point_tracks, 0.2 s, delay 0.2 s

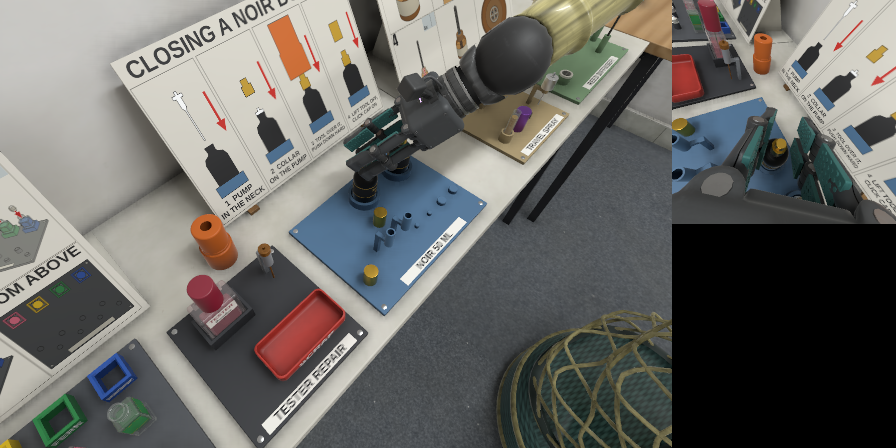R 43 -106 574, -74 42 52, -8 -83 56, 30. Base. Camera 524, -2 -56 -83
0: (431.3, 109.0, 0.512)
1: (365.1, 166.6, 0.560)
2: (361.0, 142.8, 0.588)
base: (0.000, 0.000, 0.000)

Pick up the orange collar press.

0: (434.9, 96.2, 0.494)
1: (366.1, 156.8, 0.542)
2: (361.8, 132.8, 0.570)
